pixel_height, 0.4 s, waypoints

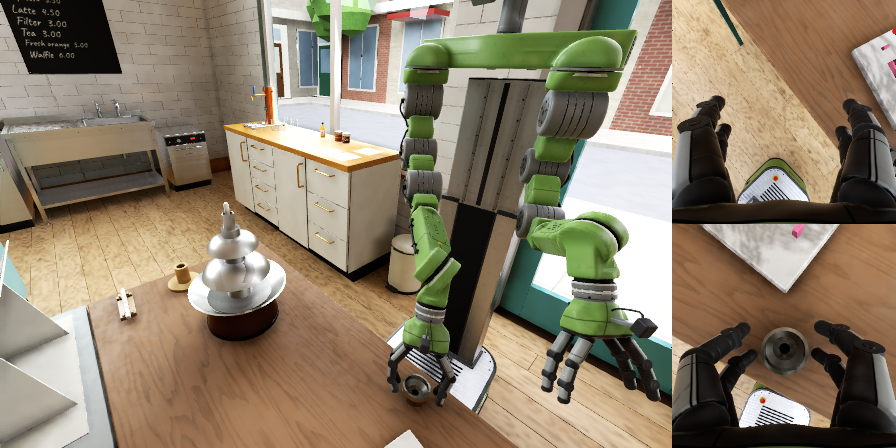R 176 596 413, -14 91 -40, -95 0 33, 71, tips 18 -45 147, 18 42 147, -18 42 147, -18 -42 147. L 445 474 329, 2 87 -50, -100 0 -4, 126, tips 18 74 147, 18 -74 147, -18 -74 147, -18 74 147. Base. Camera 642, 0 46 89, 100 -1 0

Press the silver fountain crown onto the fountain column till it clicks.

R416386046500500500492t500504500i500498500m500498500r500502500 L597387168t500500500r500500500 B500500500
